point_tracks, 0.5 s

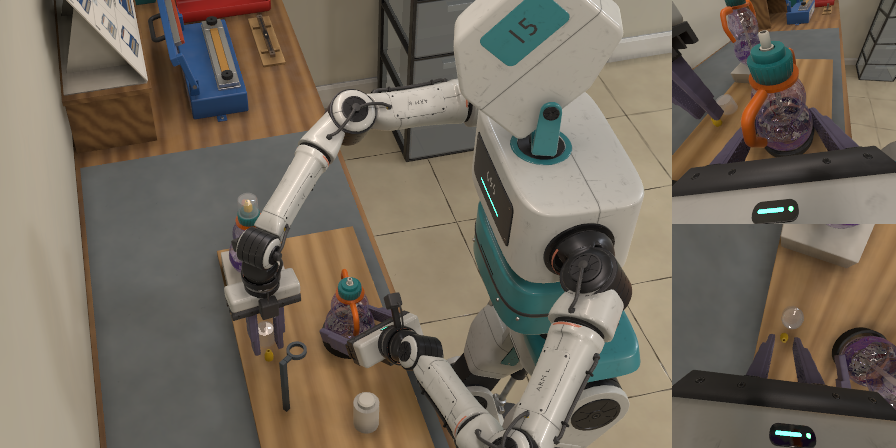R -130 226 1884, 1 72 70, 93 -26 25, 34. L 24 192 1921, -46 -11 88, 83 -40 39, 94. Camera 1533, -1 -72 -70
0: (262.6, 300.7, 1.800)
1: (252.9, 346.7, 1.877)
2: (280.0, 338.5, 1.891)
10: (378.9, 335.6, 1.815)
11: (371.7, 309.9, 1.943)
12: (323.1, 335.6, 1.899)

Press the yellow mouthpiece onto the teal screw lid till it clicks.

0: (263.2, 303.0, 1.805)
1: (253.4, 348.9, 1.882)
2: (280.4, 340.7, 1.895)
10: (379.0, 335.7, 1.815)
11: (368.8, 311.4, 1.940)
12: (326.1, 334.0, 1.901)
